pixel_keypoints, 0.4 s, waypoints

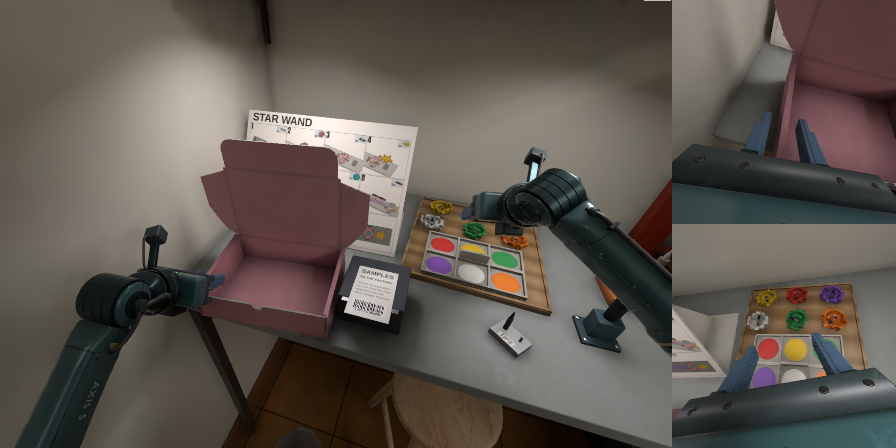R 307 -15 612, 10 10 99, 99 9 -11, 75. L -250 106 593, 16 4 99, 98 13 -16, 35. Base. Head -6 38. Camera 1328, 0 -79 -62

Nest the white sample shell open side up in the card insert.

R658473580611482563657487567 L314573425378565439349558441 B500500500
